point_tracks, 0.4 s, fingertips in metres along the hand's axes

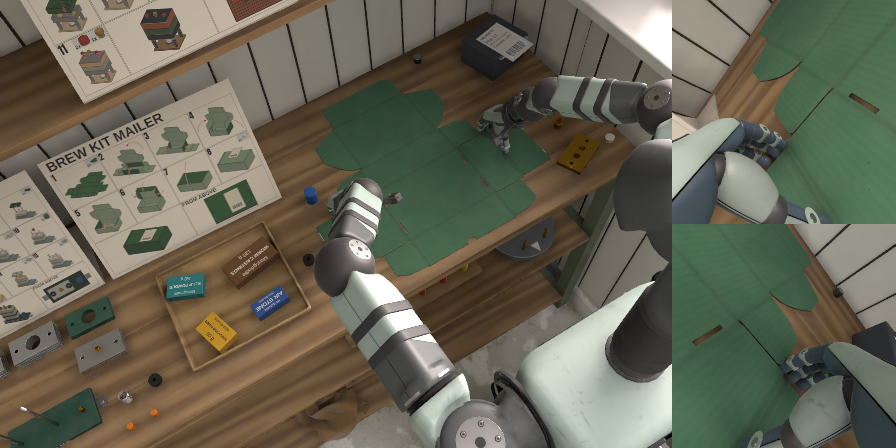R 366 -194 1422, 17 58 80, -47 -66 58, 70, tips 13 -2 105, 18 81 105, 3 80 106, -10 81 102. L 33 -9 1362, 16 58 80, 48 66 -58, 71, tips 12 2 105, 18 -82 105, 5 -82 106, -10 -81 102. Base. Camera 2030, -13 -50 -85
0: (495.2, 100.5, 1.327)
1: (505.4, 150.5, 1.396)
2: (481.3, 127.9, 1.448)
3 thumb: (0.013, -0.002, 0.105)
4 index: (0.018, 0.081, 0.105)
5 middle: (0.003, 0.080, 0.106)
6 ring: (-0.010, 0.081, 0.102)
10: (341.4, 185.0, 1.266)
11: (360.3, 232.8, 1.336)
12: (339.8, 205.8, 1.388)
13 thumb: (0.012, 0.002, 0.105)
14 index: (0.018, -0.082, 0.105)
15 middle: (0.005, -0.082, 0.106)
16 ring: (-0.010, -0.081, 0.102)
base: (0.000, 0.000, 0.000)

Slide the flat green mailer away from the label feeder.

0: (501.4, 117.6, 1.304)
1: (512.4, 167.3, 1.372)
2: (487.0, 144.9, 1.424)
3 thumb: (0.013, -0.002, 0.104)
4 index: (0.018, 0.080, 0.105)
5 middle: (0.003, 0.078, 0.106)
10: (348.1, 208.3, 1.240)
11: (367.8, 255.4, 1.309)
12: (346.8, 228.8, 1.361)
13 thumb: (0.013, 0.002, 0.105)
14 index: (0.017, -0.081, 0.106)
15 middle: (0.004, -0.077, 0.107)
base: (0.000, 0.000, 0.001)
